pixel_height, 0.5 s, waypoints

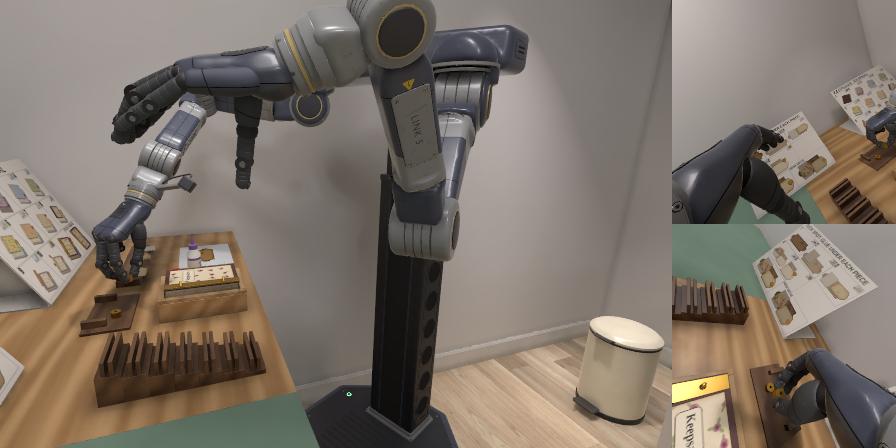R -398 286 685, 0 100 0, -43 0 -91, 9, tips 15 35 125, 24 59 126, 6 60 125, -10 41 57, -22 41 52. L -152 33 404, -46 87 17, 88 44 16, 96, tips 15 12 123, 21 -106 124, 4 -106 125, -13 -107 122, -28 -104 102. Base. Camera 371, 0 25 97, 100 -2 0

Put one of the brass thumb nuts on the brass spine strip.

R134262108500441500491t502515495i498491497m501493497r500502499l500500500 L190153338500500500500 B500500500
